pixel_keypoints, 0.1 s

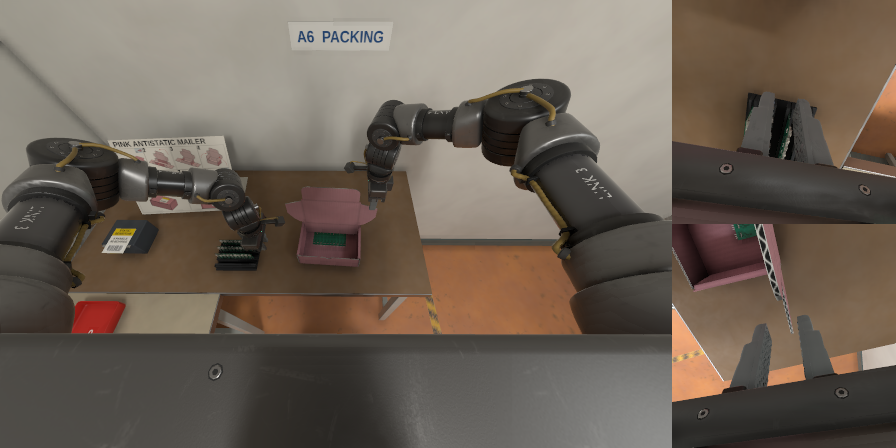R 119 -70 755, 0 53 85, 6 -85 53, 26. L -247 67 785, 0 46 89, -4 89 -46, 19. Base. Head 0 58. Camera 1618, 0 -53 -85

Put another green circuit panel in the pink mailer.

R541428500 L394506500407539495409523497
